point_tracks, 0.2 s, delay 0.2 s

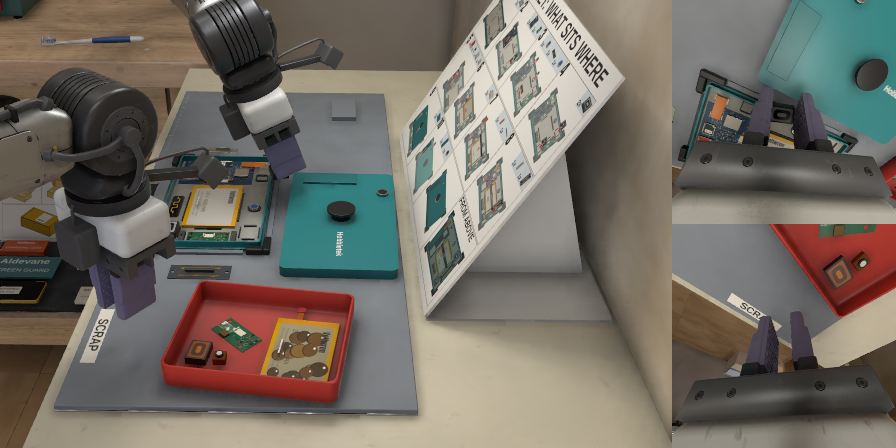R -193 63 733, -1 84 54, 78 34 -53, 17. L -63 -81 987, 31 75 59, 30 51 -81, 25. Base. Camera 518, 1 -85 -53
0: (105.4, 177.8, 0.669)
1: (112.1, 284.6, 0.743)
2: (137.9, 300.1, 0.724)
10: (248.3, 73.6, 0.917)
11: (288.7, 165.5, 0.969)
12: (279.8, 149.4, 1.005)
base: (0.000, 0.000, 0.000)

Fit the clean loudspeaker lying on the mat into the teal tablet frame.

0: (105.5, 178.4, 0.669)
1: (112.1, 285.1, 0.743)
2: (137.9, 300.6, 0.724)
10: (218.4, 102.5, 0.863)
11: (259.9, 197.6, 0.915)
12: (260.9, 189.0, 0.932)
